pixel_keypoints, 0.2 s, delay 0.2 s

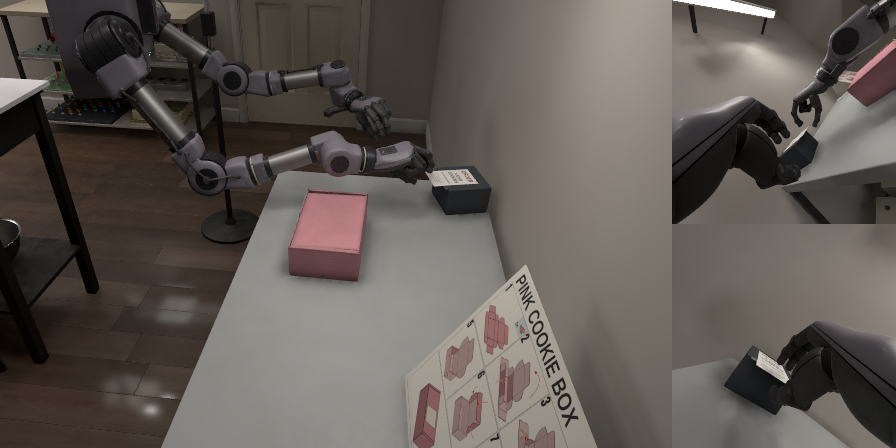R 209 -126 1297, 69 53 49, 71 -64 -30, 32, tips 15 23 124, 23 70 125, 5 70 125, -11 40 66, -27 38 60. L 124 -250 1459, 48 87 -11, -24 24 94, 42, tips 15 -18 124, 23 -75 125, 5 -75 125, -11 -40 66, -27 -38 60. Base. Camera 1506, 2 -83 -56

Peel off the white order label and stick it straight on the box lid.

R565382506588434504601416506t500500500i500500500m500500500r500500500l500500500 L522312500539372497545360503t500500500i500500500m500500500r500500500l500500499 B500500500
